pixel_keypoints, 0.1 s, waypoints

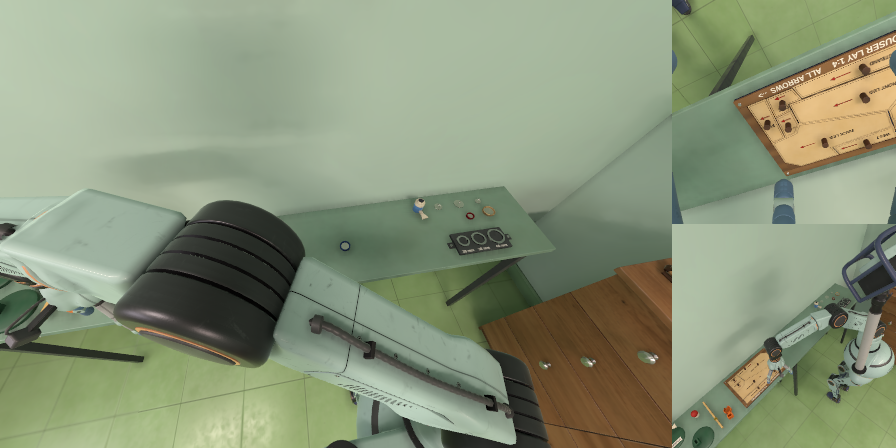R -424 157 463, 0 57 82, -70 -58 41, 142, tips 0 -82 147, 71 41 146, -71 41 147. Base. Camera 713, 0 -57 -82

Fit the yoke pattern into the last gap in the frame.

done
